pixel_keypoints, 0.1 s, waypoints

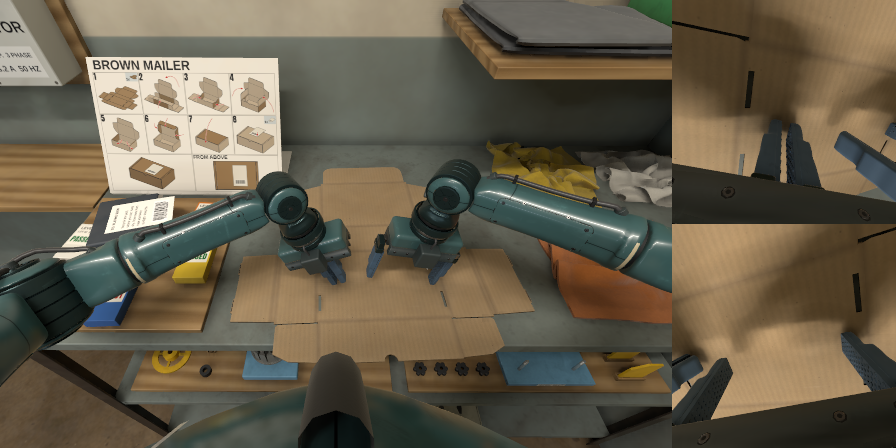R 122 91 592, -19 68 71, 98 13 14, 110. L 1 97 597, 38 64 67, 93 -26 -27, 7. Base. Head 0 46. Camera 514, 0 -70 -72

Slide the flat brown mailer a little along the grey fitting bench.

R593514487530572486601586488 L472527492509583490492589493 B500500500 E501500
